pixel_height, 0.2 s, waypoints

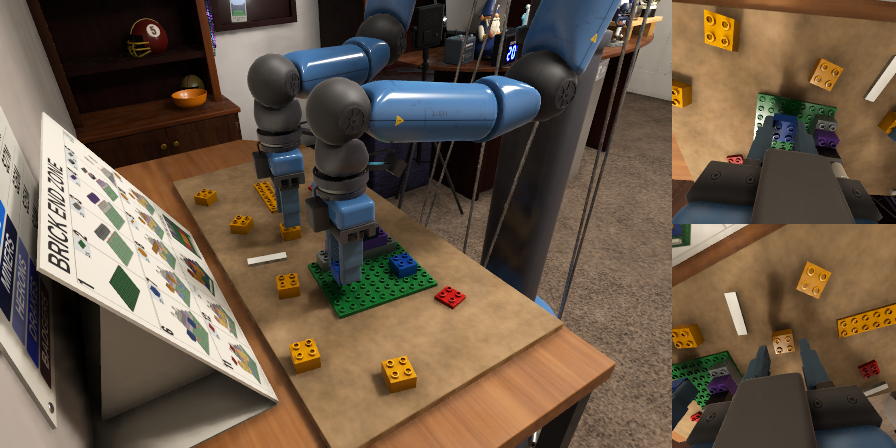R -98 385 649, 0 100 0, -31 0 95, 43. L -3 383 490, 0 100 0, -40 1 91, 30. Base. Camera 446, -2 54 84, 100 4 0

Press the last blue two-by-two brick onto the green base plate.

R287211060 L343270053501500500470 B500500500
